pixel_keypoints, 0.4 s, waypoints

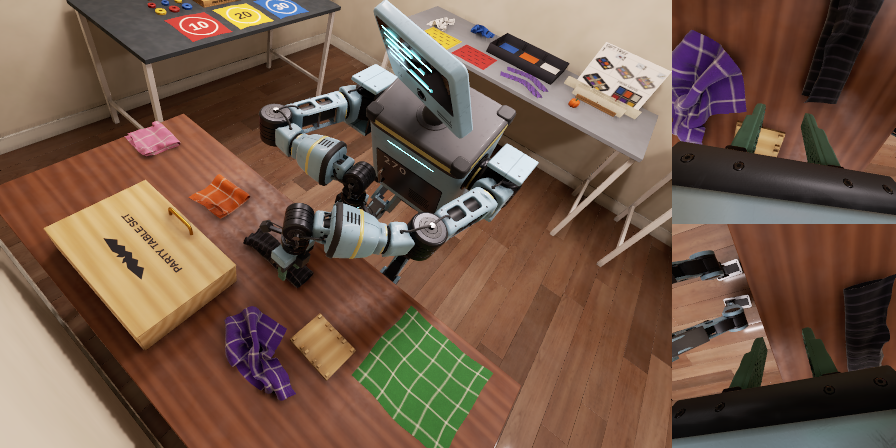R 23 5 1126, -19 62 76, -65 51 -57, 44. L -128 125 987, -20 61 76, 64 -51 58, 44. Base. Camera 1005, 19 -62 -76

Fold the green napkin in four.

R515463500 L458529501 B502562499
